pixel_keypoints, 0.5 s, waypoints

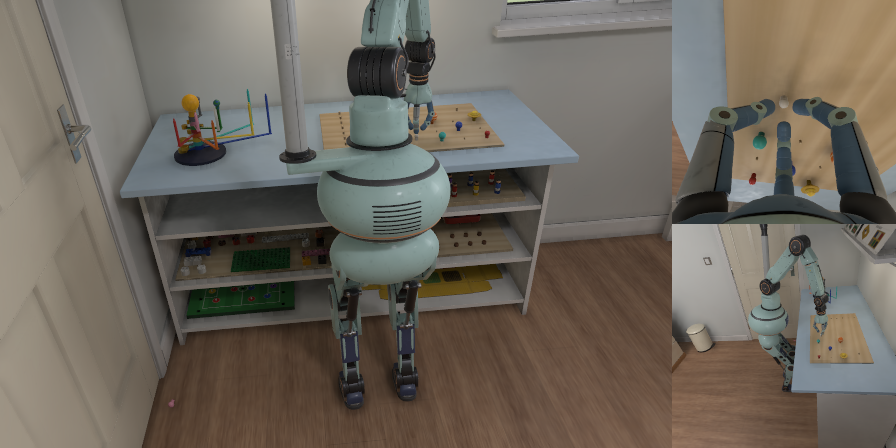R 265 -318 1765, 5 84 54, 21 -54 82, 25, tips 0 -20 146, 18 10 146, -17 10 147. Base. Camera 1536, -5 -84 -54

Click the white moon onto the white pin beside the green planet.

R581313508578370506580360510t500500500i500500500m500500500
